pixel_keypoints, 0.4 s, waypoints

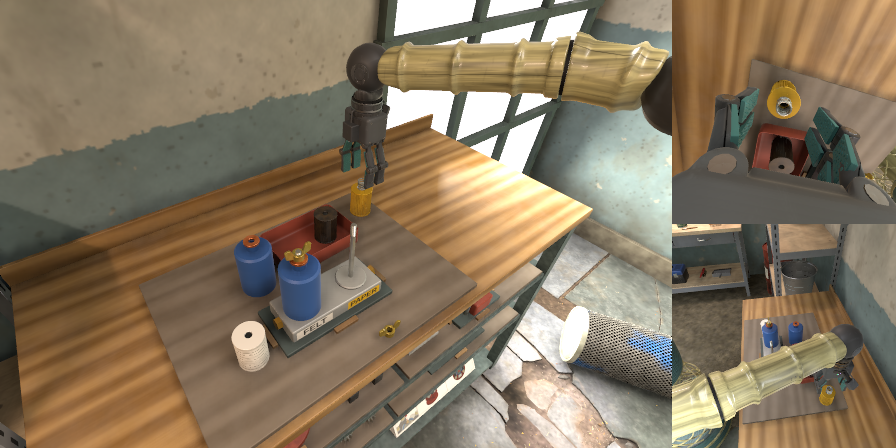R 60 -121 852, -1 76 65, 58 53 -62, 72. Camera 593, 1 -76 -65

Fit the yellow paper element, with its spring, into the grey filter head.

R527384549
